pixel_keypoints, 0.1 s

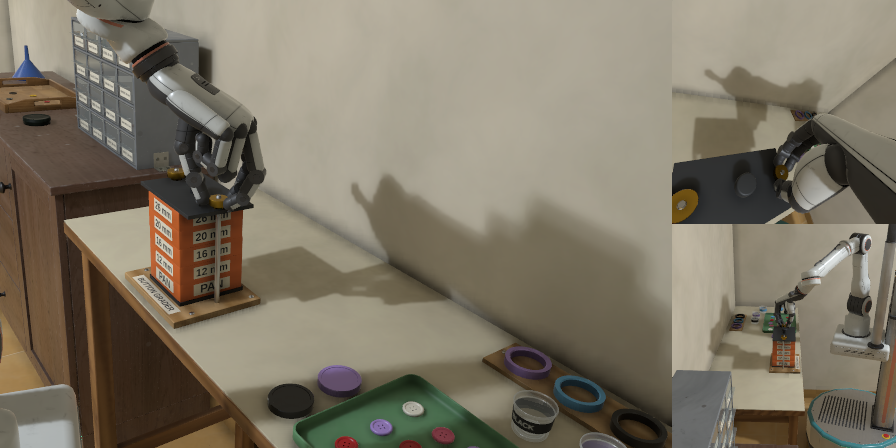R -177 -45 965, -8 92 39, 99 11 -4, 18, tips 15 48 175, 34 86 177, 9 89 178, -14 58 81, -31 59 73. Base. Camera 1331, 9 -92 -38

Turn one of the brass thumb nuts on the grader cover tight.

R382336500374453499389456498t513528490i497487495m499483493r500502499l501500500 B500500500
